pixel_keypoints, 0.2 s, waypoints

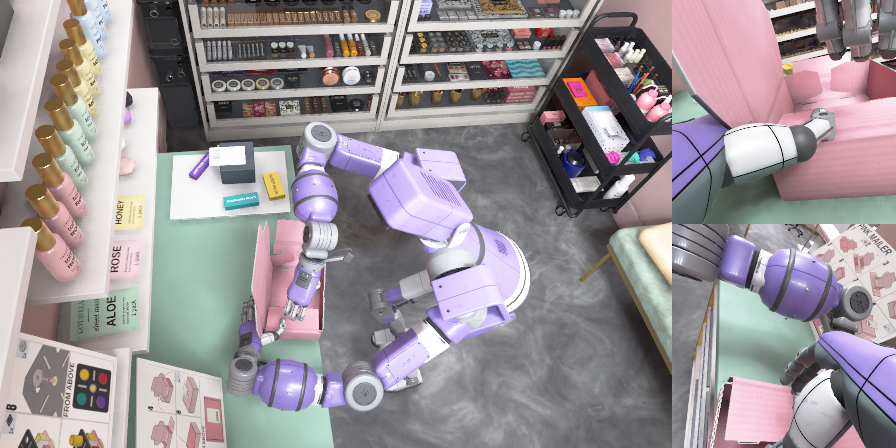R -78 210 1314, -5 48 88, -43 78 -45, 69, tips 15 4 124, 21 88 126, 4 89 125, -12 90 122. L -193 308 1386, 24 24 94, 29 91 -30, 69, tips 81 -64 82, 28 -143 98, 4 -153 102, -17 -142 101. Base. Camera 2180, 8 -53 -84

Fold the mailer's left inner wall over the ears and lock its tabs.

R473598496476609492468643497t500513500i500488500m500488500r500489500 L414663504434691503426641505t496505507i500500500m500500500r500500500 B500500500
